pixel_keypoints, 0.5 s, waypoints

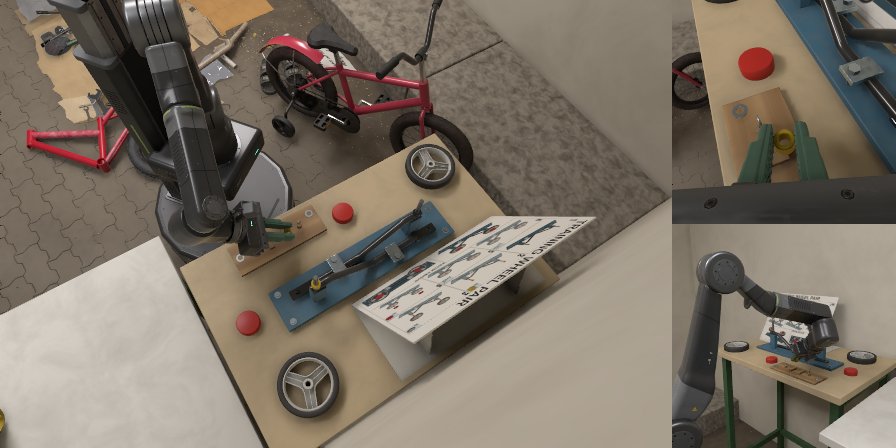R -112 17 989, 75 8 65, 26 88 -40, 18. Camera 964, 3 -42 -91

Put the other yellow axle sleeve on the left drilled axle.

R478445431523461425523481426
